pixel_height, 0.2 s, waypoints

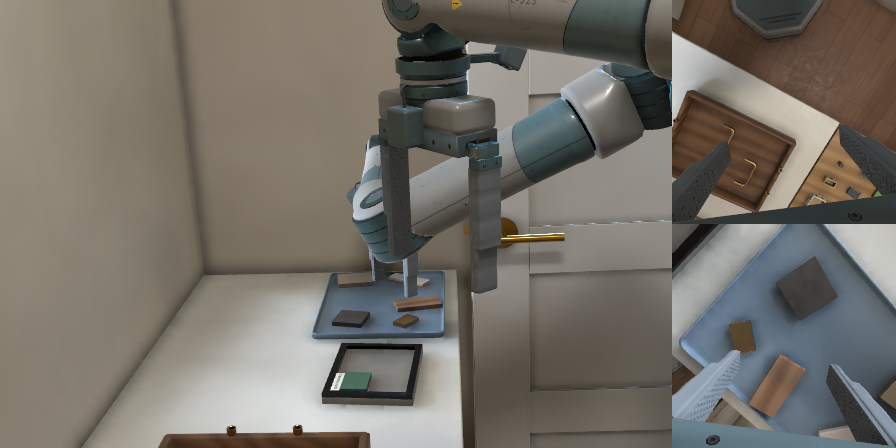R 72 639 1664, 0 100 -1, -51 1 86, 103. L 84 307 856, 0 100 0, 50 0 -86, 128. Base. Camera 706, -2 29 96, 100 7 0

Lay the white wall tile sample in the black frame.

R399269067501484501500 L439259398 B500500500
